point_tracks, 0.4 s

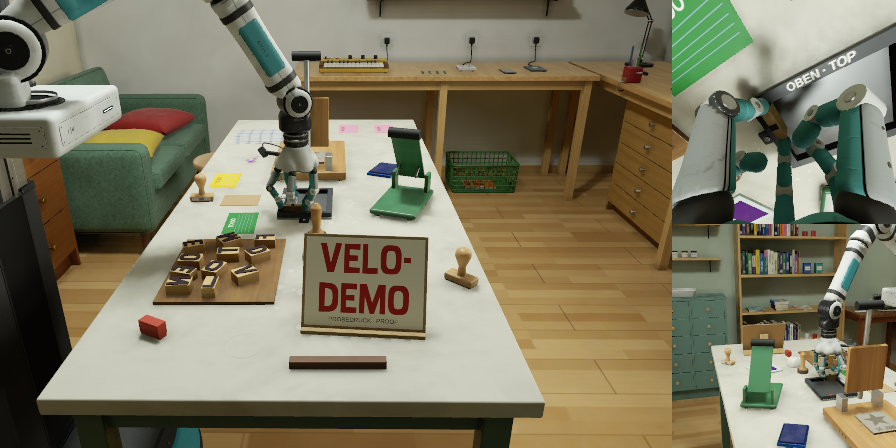R -94 -54 1413, 1 91 40, 99 -6 13, 38, tips 0 -42 146, 25 -8 109, 13 18 146, -10 14 148, -25 -8 108. Base. Camera 558, 0 -91 -40
0: (295.5, 155.0, 1.365)
1: (285.5, 202.1, 1.409)
2: (308.7, 200.8, 1.417)
3: (0.000, -0.042, 0.146)
4: (0.025, -0.008, 0.109)
5: (0.013, 0.018, 0.146)
6: (-0.010, 0.014, 0.148)
7: (-0.025, -0.008, 0.108)
base: (0.000, 0.000, 0.000)

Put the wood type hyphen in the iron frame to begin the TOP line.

0: (295.5, 155.0, 1.364)
1: (282.8, 202.3, 1.408)
2: (311.4, 200.6, 1.417)
3: (0.000, -0.060, 0.146)
4: (0.026, -0.008, 0.109)
5: (0.012, 0.018, 0.146)
6: (-0.013, 0.018, 0.148)
